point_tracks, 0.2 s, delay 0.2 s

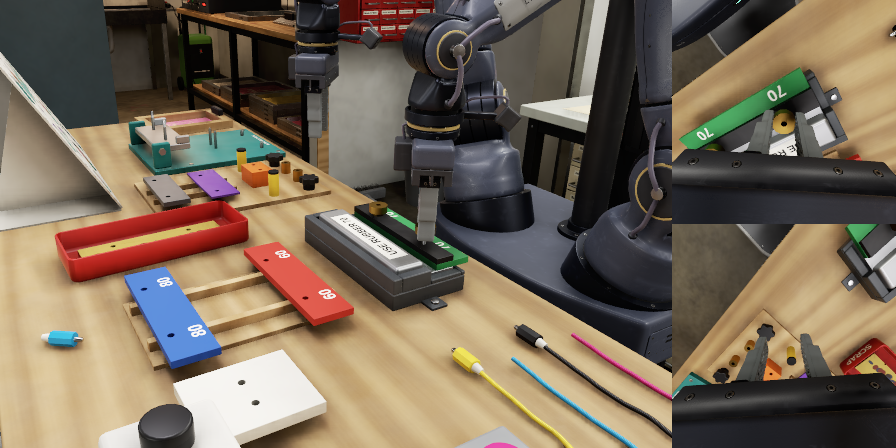R -29 -160 1006, 0 92 40, -19 39 -90, 38. L 115 3 783, -1 92 39, -11 39 -91, 24. Base. Camera 1243, 1 -92 -40
0: (316.9, 50.7, 0.958)
1: (321.1, 121.5, 1.032)
2: (313.5, 130.2, 0.980)
10: (431.7, 133.7, 0.736)
11: (425.2, 232.0, 0.763)
12: (424.3, 218.5, 0.803)
base: (0.000, 0.000, 0.000)

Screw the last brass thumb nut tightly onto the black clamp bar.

0: (317.1, 50.8, 0.958)
1: (321.2, 121.6, 1.032)
2: (313.7, 130.3, 0.980)
10: (430.9, 138.5, 0.738)
11: (424.2, 232.5, 0.776)
12: (423.8, 226.2, 0.795)
